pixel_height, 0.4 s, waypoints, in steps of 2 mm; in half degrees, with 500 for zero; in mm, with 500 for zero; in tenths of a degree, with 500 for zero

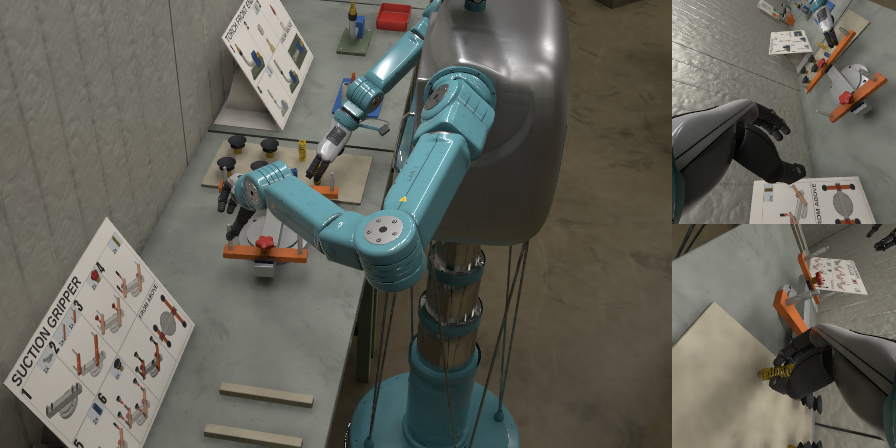R -31 1276 1778, -37 91 20, -48 0 -88, 14, tips 15 33 124, 24 62 125, 6 62 125. L -188 1046 1302, -42 91 6, 19 15 -97, 52, tips 16 -13 125, 24 -80 125, 6 -80 125. Base. Camera 2167, 1 63 78, 100 -1 0

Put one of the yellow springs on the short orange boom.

R313149484500489499497t500501500i499498500m500500500 L228219561500500500501t500500500i500499500m500500500
